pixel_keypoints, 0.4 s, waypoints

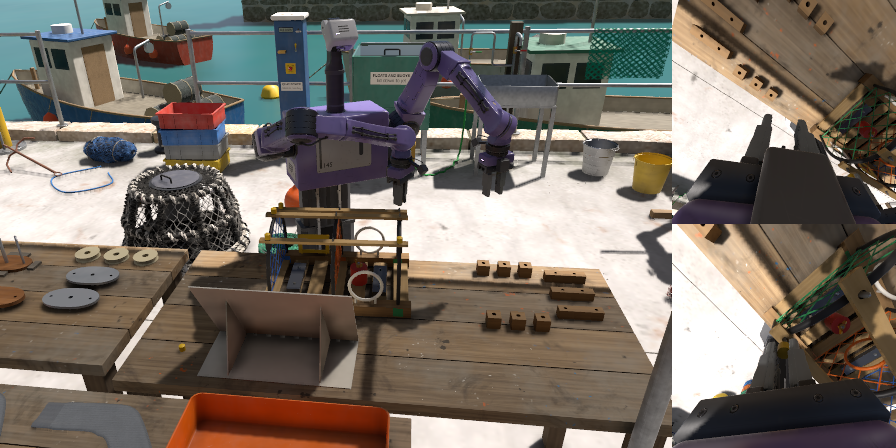R 210 -79 1775, 2 89 46, -58 39 -71, 17. L 481 -103 1655, 3 88 47, -94 18 -28, 34. Base. Camera 1033, -2 -89 -46

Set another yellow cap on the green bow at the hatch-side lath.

R564421506564470502561473509 L659394500 B500500500
